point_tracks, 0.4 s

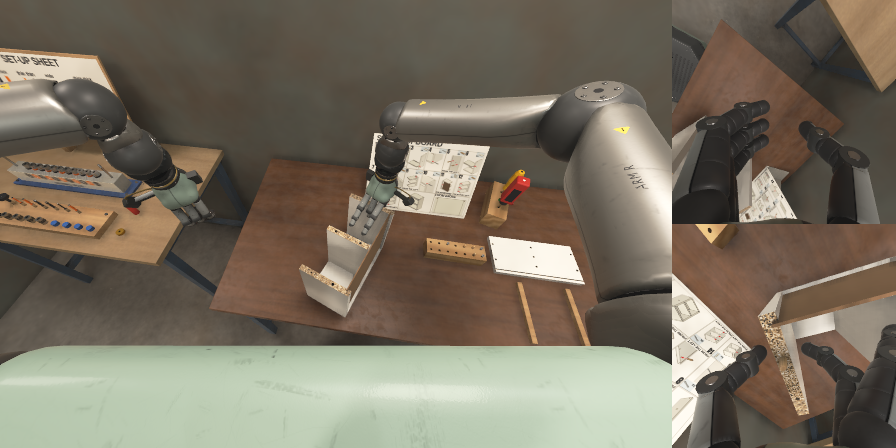R 133 -47 768, 1 54 84, -67 63 -39, 40, tips 0 -29 145, 23 102 129, 0 28 147, -23 102 129. L -350 -45 622, -8 32 94, -43 -86 26, 34, tips 0 26 145, 23 -25 147, 0 -25 147, -23 -25 146. Base. Head 0 57. Camera 857, 0 -54 -84
0: (383.3, 182.0, 0.667)
1: (382.9, 202.2, 0.780)
2: (371.6, 213.8, 0.756)
3: (0.000, -0.029, 0.145)
4: (0.023, 0.102, 0.129)
5: (0.000, 0.028, 0.147)
6: (-0.023, 0.102, 0.129)
10: (171.3, 183.1, 0.508)
11: (194.3, 196.5, 0.628)
12: (200.4, 214.5, 0.615)
13: (0.000, 0.026, 0.145)
14: (0.023, -0.025, 0.147)
15: (0.000, -0.025, 0.147)
16: (-0.023, -0.025, 0.146)
base: (0.000, 0.000, 0.000)
head: (0.001, 1.000)

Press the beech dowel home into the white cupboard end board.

0: (380.7, 194.7, 0.712)
1: (380.7, 211.9, 0.825)
2: (369.8, 223.2, 0.801)
6: (-0.023, 0.103, 0.129)
10: (171.4, 183.1, 0.508)
11: (194.3, 196.6, 0.628)
12: (200.5, 214.6, 0.615)
13: (0.000, 0.027, 0.145)
14: (0.023, -0.025, 0.146)
15: (0.000, -0.024, 0.147)
